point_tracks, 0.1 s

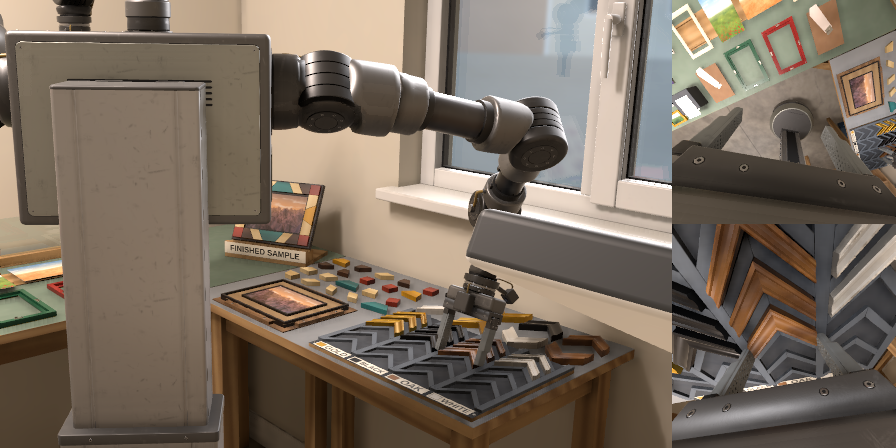R 242 249 1527, -30 96 -3, 66 18 -73, 87. L -551 -288 1676, -1 97 23, 100 0 8, 110. Base. Camera 619, 2 -97 -23
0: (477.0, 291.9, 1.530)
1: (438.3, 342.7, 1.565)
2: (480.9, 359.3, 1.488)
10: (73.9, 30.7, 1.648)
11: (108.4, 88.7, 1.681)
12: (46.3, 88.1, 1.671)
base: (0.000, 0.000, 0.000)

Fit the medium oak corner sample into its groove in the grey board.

0: (476.8, 292.1, 1.530)
1: (440.2, 343.8, 1.562)
2: (478.9, 358.7, 1.492)
10: (73.9, 30.6, 1.648)
11: (108.4, 88.6, 1.681)
12: (46.3, 88.0, 1.671)
base: (0.000, 0.000, -0.001)
